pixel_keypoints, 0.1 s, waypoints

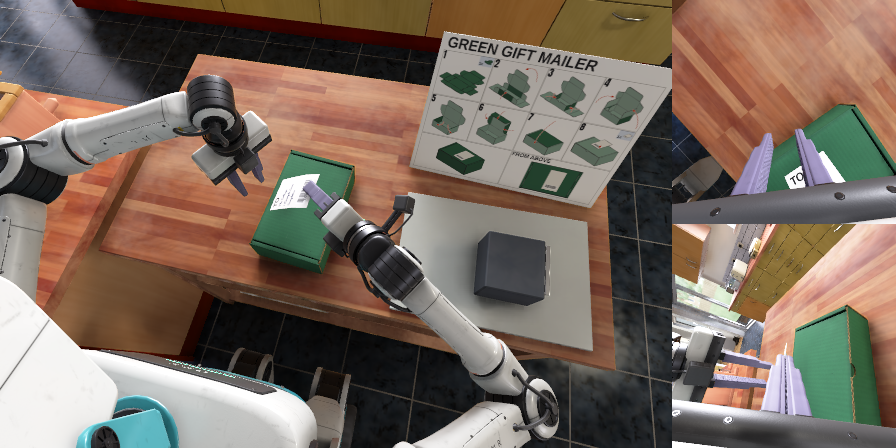R -45 -65 681, -50 -51 70, 52 47 72, 0. L -179 -86 744, -2 31 95, 71 -66 23, 34. Base. Camera 1614, -5 -38 -92

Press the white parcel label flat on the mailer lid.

R504496506471445508475451502 L400394500424425500404448501
